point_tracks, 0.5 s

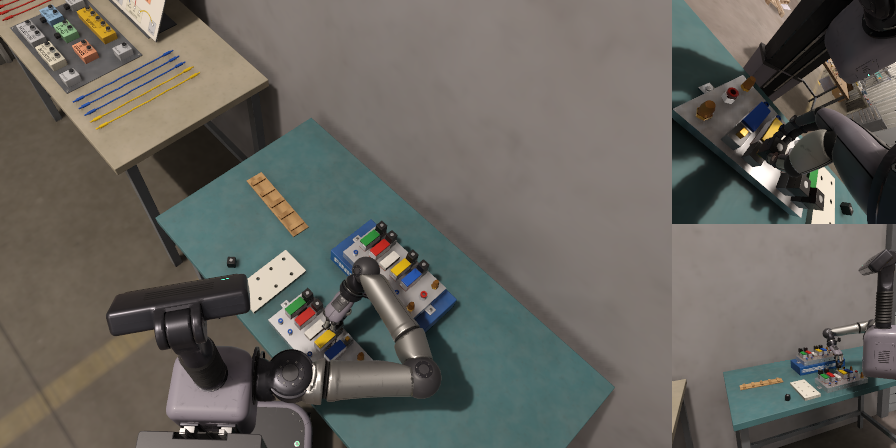R 5 269 1433, -3 52 85, -75 55 -36, 18, tips 10 24 104, 19 53 105, 4 54 105, -8 36 47. Base. Camera 2323, 4 -51 -86
0: (338.4, 305.3, 1.331)
1: (341.9, 318.2, 1.440)
2: (331.4, 326.8, 1.427)
3: (0.010, 0.024, 0.104)
4: (0.019, 0.053, 0.105)
5: (0.004, 0.054, 0.105)
6: (-0.008, 0.036, 0.047)
base: (0.000, 0.000, 0.000)

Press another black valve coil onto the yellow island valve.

0: (338.0, 304.9, 1.340)
1: (339.8, 321.0, 1.444)
2: (333.4, 325.9, 1.436)
3: (0.016, 0.055, 0.089)
4: (0.017, 0.036, 0.098)
5: (0.004, 0.039, 0.097)
